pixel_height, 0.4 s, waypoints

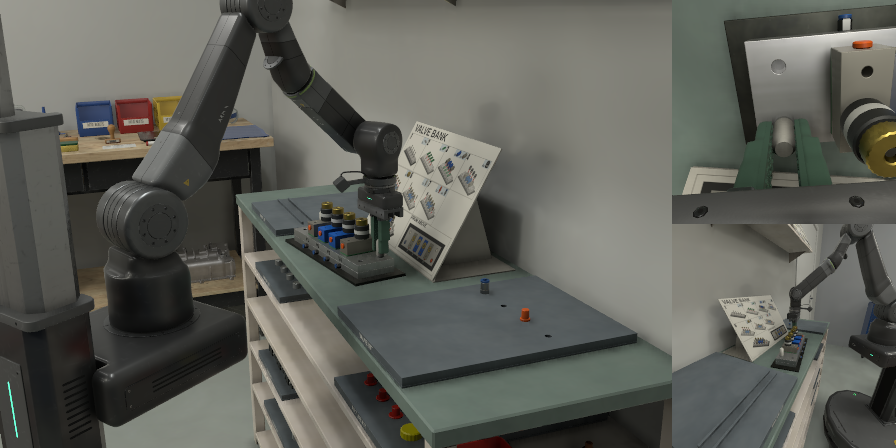R 79 488 1510, 0 100 0, -46 0 89, 16. Base. Camera 548, -1 28 96, 100 3 0

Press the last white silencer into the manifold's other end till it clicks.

R379244062500500500515 B500500500
